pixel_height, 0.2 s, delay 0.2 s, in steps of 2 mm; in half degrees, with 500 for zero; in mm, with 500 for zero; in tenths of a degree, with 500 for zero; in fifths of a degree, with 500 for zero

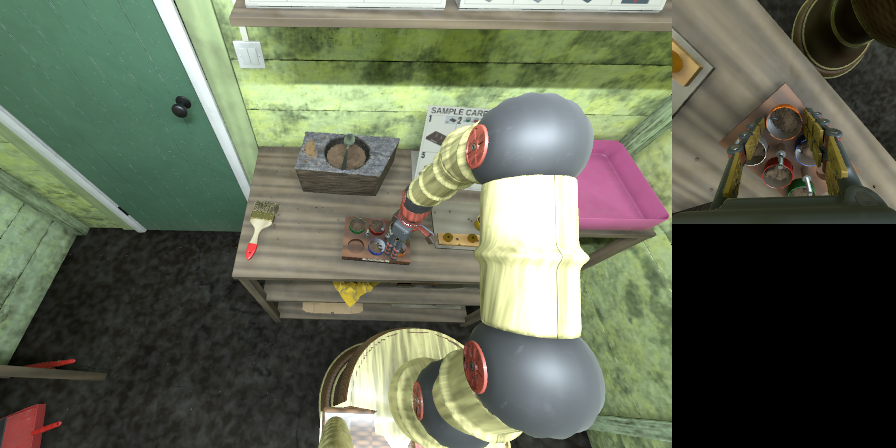R 209 867 417, 0 100 -1, -70 -1 -72, 64. Base. Head 2 60. Camera 1719, 0 86 50, 100 0 0

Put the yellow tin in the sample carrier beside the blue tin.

R405240441500500500500 B500500500
